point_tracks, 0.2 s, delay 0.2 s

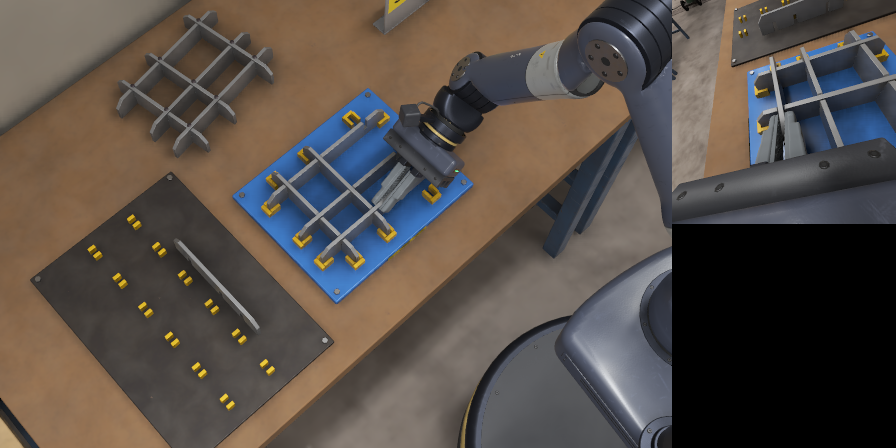R 72 -34 1456, -59 75 30, -68 -66 31, 6. Base. Camera 2209, -1 -42 -91
0: (433.4, 137.8, 1.420)
1: (389.2, 205.7, 1.452)
2: (377.2, 194.4, 1.460)
base: (0.000, 0.000, 0.000)

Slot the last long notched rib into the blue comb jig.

0: (434.0, 138.5, 1.422)
1: (392.8, 209.2, 1.452)
2: (374.7, 192.1, 1.464)
